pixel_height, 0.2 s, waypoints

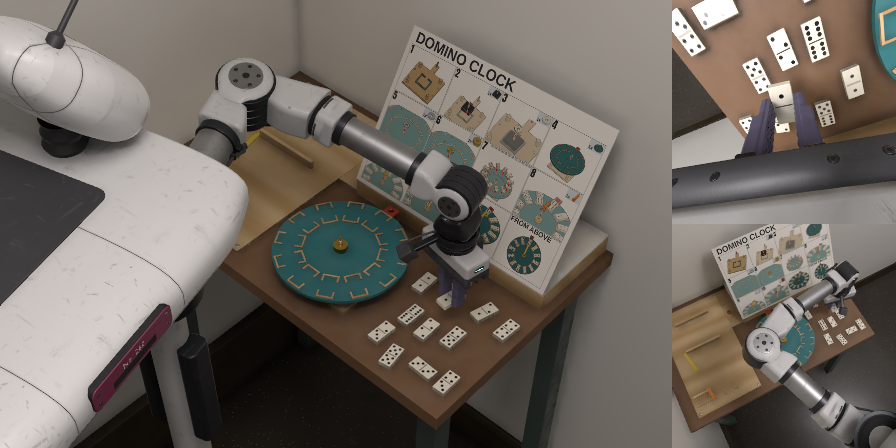R 165 1353 1202, 0 100 0, -58 0 82, 21. Base. Camera 1422, -1 70 71, 100 2 0

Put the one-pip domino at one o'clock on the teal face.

R431269069500512500479 B500500500
